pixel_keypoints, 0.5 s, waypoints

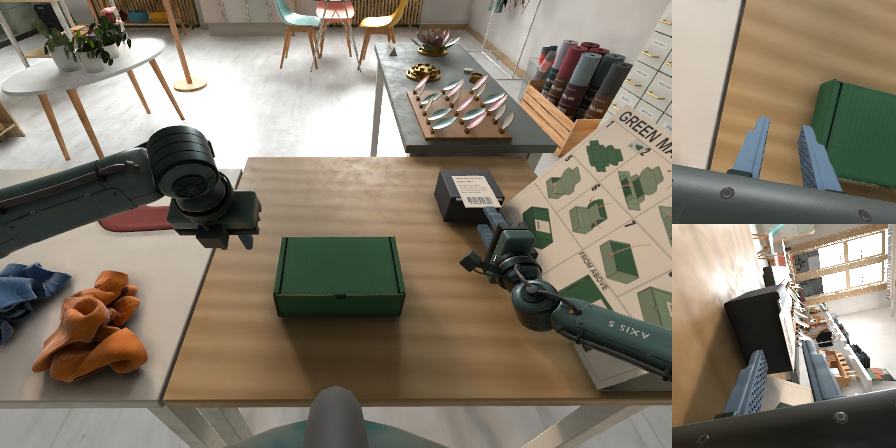R 304 -6 667, 0 -62 78, 0 -78 -62, 36. L -164 28 541, 0 45 89, 100 -1 0, 30. Base. Head 0 43. Camera 528, 0 -73 -68

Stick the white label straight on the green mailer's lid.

R664532557639487543645461556 L375470500
